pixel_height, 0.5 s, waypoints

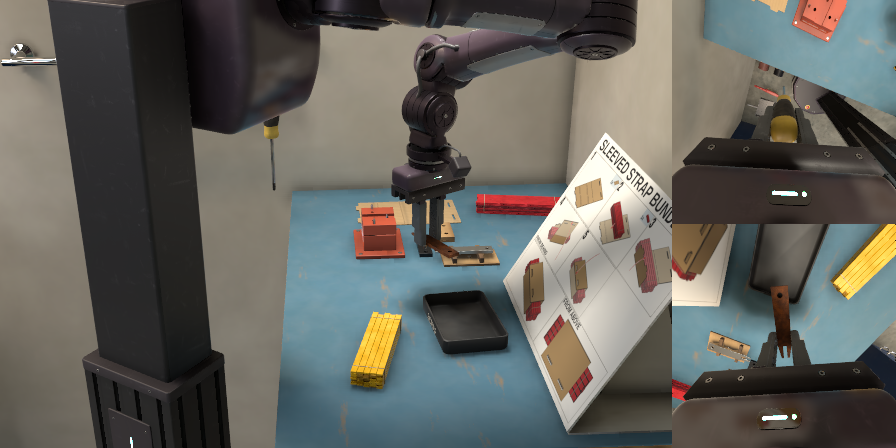R 135 593 1312, 0 100 0, -85 0 -53, 19. L -129 439 1543, 0 100 0, 30 0 -95, 29. Base. Camera 707, -1 40 92, 100 2 0

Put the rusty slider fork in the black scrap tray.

R461264100500547501482 L269105268500500500471 B500500500
